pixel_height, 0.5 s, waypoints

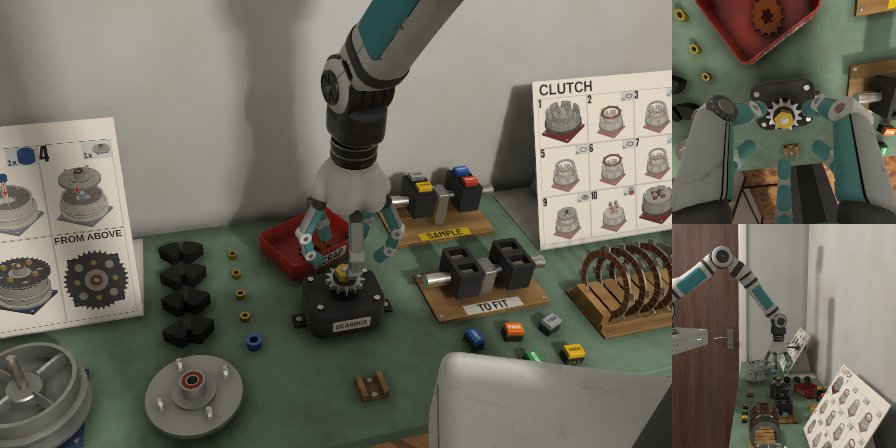R 37 525 630, 0 100 0, 69 0 -72, 75, tips 0 -46 147, 44 -14 146, 27 37 146, -27 37 146, -43 -15 147. Base. Camera 664, 2 61 79, 100 -4 0

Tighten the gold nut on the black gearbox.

R344234209500500500500t500500499i500500500m500500500r500500500l500500500 B500500500
